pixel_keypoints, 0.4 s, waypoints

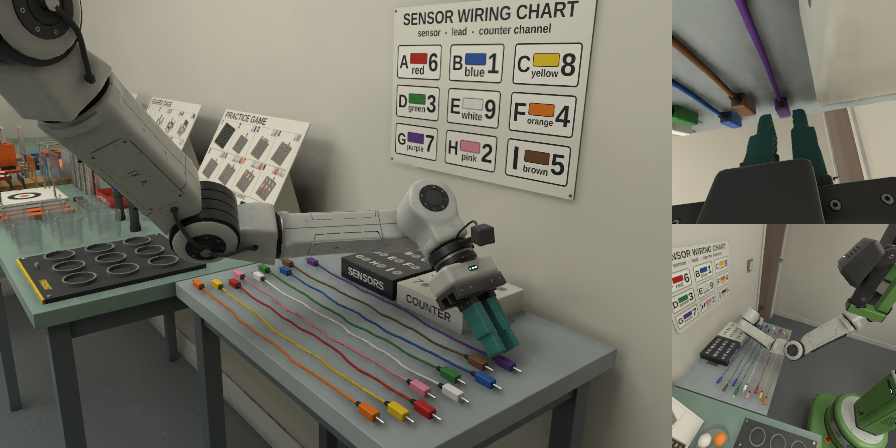R 227 166 810, 40 84 -36, 82 -16 55, 17. Base. Camera 418, 0 -96 -28

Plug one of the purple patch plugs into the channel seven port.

R621576504649697499674681509
